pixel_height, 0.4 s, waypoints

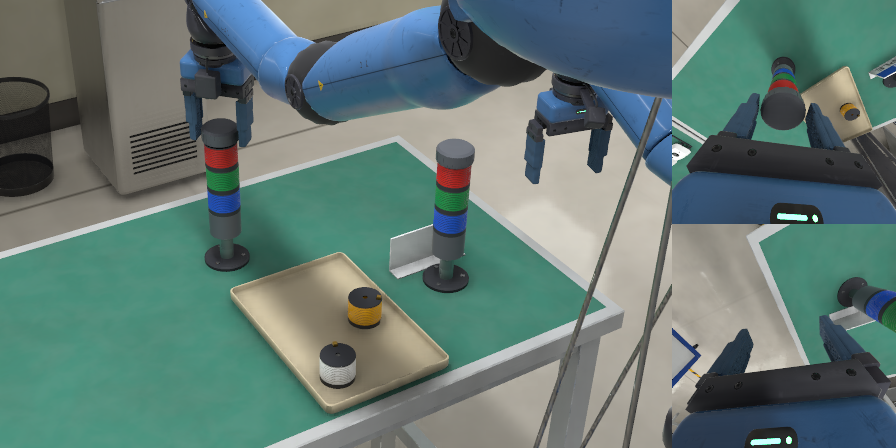R 349 864 1441, 0 100 0, -95 0 -32, 94. L -164 814 1451, 0 100 0, 96 0 -27, 66. Base. Camera 1045, 0 56 83, 100 -1 0

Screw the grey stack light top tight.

R563166182 L220131232500438501460 B500500500
